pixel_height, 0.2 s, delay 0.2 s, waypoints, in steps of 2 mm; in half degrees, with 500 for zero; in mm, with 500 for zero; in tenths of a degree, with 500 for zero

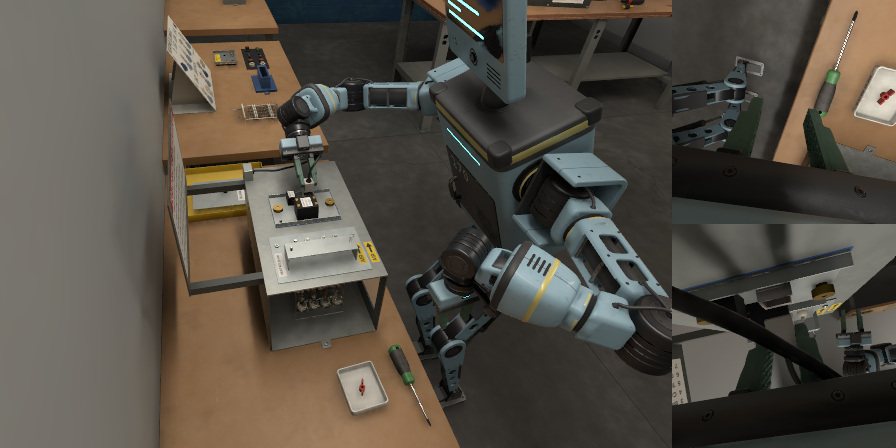R -31 695 954, 25 53 -81, 96 -1 28, 23. L 298 760 575, 13 99 4, -94 14 -32, 42. Base. Camera 1715, 4 66 75, 100 -6 0

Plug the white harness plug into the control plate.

R307181510497503499477 L453318477500500500500 B501500500
